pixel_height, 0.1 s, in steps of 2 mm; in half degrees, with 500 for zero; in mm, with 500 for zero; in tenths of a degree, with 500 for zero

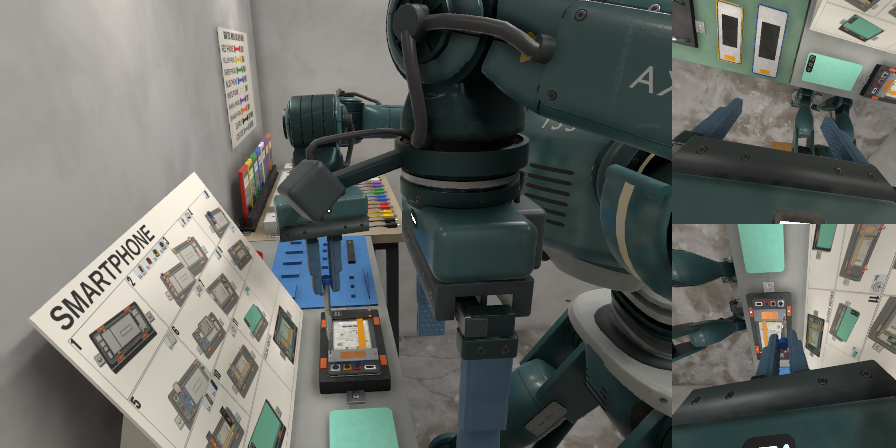R -27 284 542, 1 100 0, -98 0 -21, 13. L 64 198 247, 0 100 0, -1 0 100, 110. Base. Camera 1248, -2 35 94, 100 5 0

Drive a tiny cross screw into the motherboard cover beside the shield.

R325277486500500500487 L449369526
